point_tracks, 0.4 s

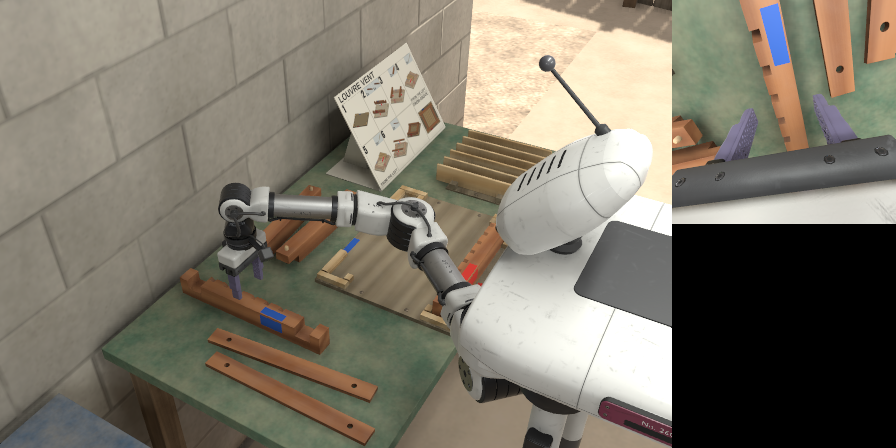R -197 134 1601, 4 79 61, -54 53 -66, 66. Base. Camera 1171, -4 -80 -60
0: (240.6, 240.9, 1.528)
1: (258.6, 271.6, 1.629)
2: (234.8, 294.0, 1.573)
base: (0.000, 0.000, 0.000)

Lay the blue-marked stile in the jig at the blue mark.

0: (241.2, 242.7, 1.532)
1: (258.9, 273.2, 1.633)
2: (235.2, 295.5, 1.577)
